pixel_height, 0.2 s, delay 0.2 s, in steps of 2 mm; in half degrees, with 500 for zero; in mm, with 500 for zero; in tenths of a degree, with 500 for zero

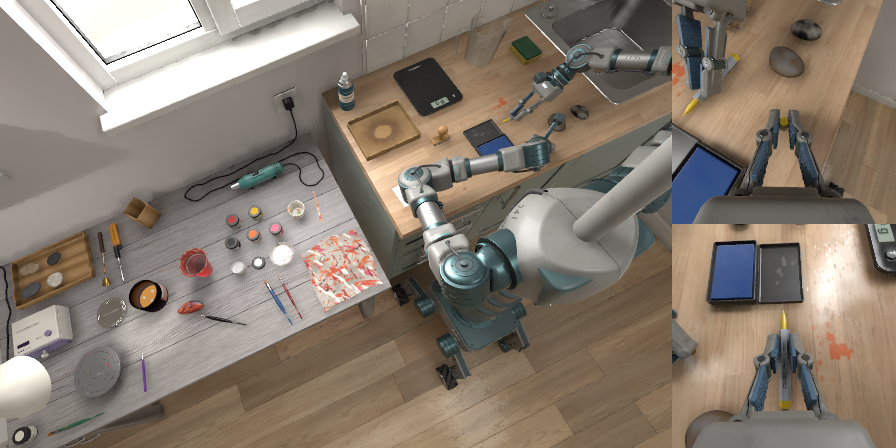R 508 1038 788, -62 73 -29, -42 0 91, 13. L 559 1030 668, 48 65 59, 77 1 -63, 11. Base. Camera 1973, -8 92 37, 100 9 0

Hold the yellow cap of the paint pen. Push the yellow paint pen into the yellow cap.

R523105487490499522487 L543131501515512482490
